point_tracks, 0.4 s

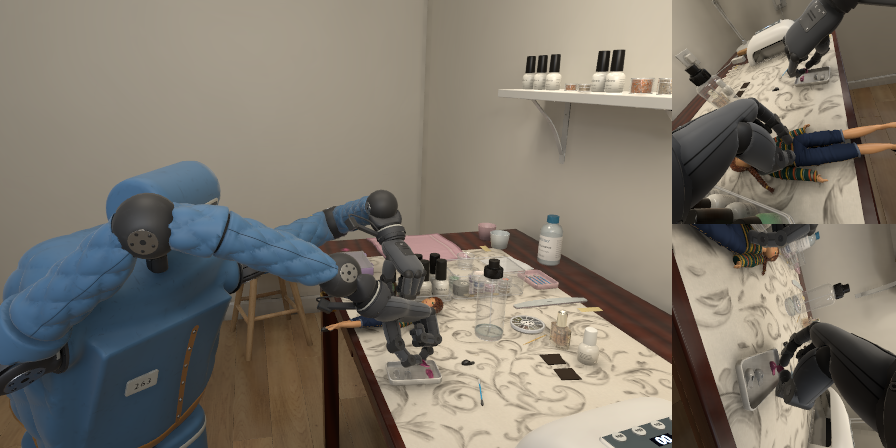R 151 238 868, 37 92 -9, 79 -26 56, 0, tips 17 36 107, 25 56 110, 6 45 64, -14 43 56. L 126 171 1071, -16 97 16, -65 -22 73, 1, tips 17 -34 123, 25 -58 124, 6 -44 67, -13 -42 59. Camera 502, -1 -96 -28
0: (396.2, 296.0, 0.879)
1: (418.9, 363.8, 0.862)
2: (426.9, 359.0, 0.874)
3: (0.017, 0.036, 0.107)
4: (0.025, 0.056, 0.110)
5: (0.006, 0.045, 0.064)
6: (-0.014, 0.043, 0.056)
10: (404.6, 248.8, 1.053)
11: (390.8, 301.8, 1.079)
12: (398.0, 305.2, 1.064)
13: (0.017, -0.034, 0.123)
14: (0.025, -0.058, 0.124)
15: (0.006, -0.044, 0.067)
16: (-0.013, -0.042, 0.059)

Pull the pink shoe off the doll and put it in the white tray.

0: (395.8, 297.9, 0.880)
1: (418.5, 365.7, 0.864)
2: (426.5, 360.8, 0.875)
3: (0.019, 0.047, 0.101)
4: (0.024, 0.047, 0.104)
6: (-0.013, 0.043, 0.056)
10: (404.6, 250.4, 1.054)
11: (390.9, 303.4, 1.080)
12: (397.8, 306.6, 1.065)
13: (0.018, -0.039, 0.122)
14: (0.025, -0.056, 0.123)
16: (-0.013, -0.042, 0.060)
